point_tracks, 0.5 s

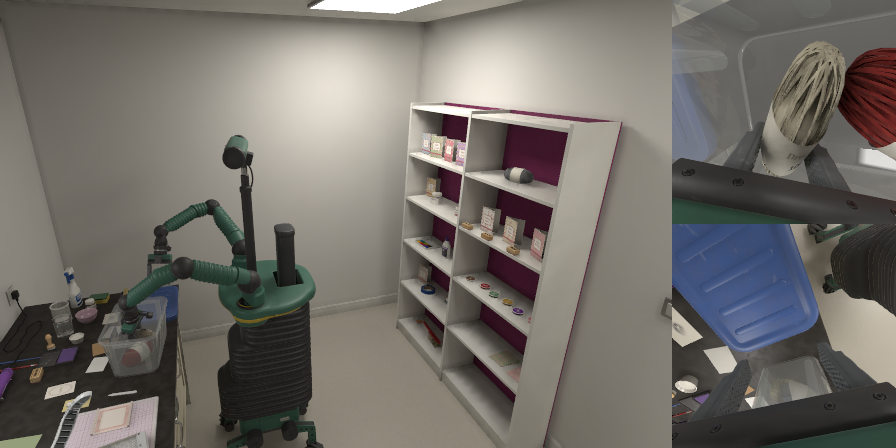R -919 302 2112, -2 100 -4, 99 2 14, 86. L -940 533 1910, -17 75 64, -9 64 -77, 48. Base. Camera 1210, 1 -94 -35
0: (159.2, 257.8, 2.116)
1: (147.7, 280.9, 2.104)
2: (169.0, 281.0, 2.119)
10: (131.5, 321.1, 1.833)
11: (131.9, 342.5, 1.884)
12: (138.8, 330.2, 1.936)
base: (0.000, 0.000, 0.000)

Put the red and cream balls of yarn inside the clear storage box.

0: (167.2, 257.0, 2.244)
1: (156.4, 278.8, 2.229)
2: (177.0, 278.5, 2.257)
10: (131.6, 321.3, 1.836)
11: (132.3, 342.2, 1.888)
12: (138.6, 330.8, 1.937)
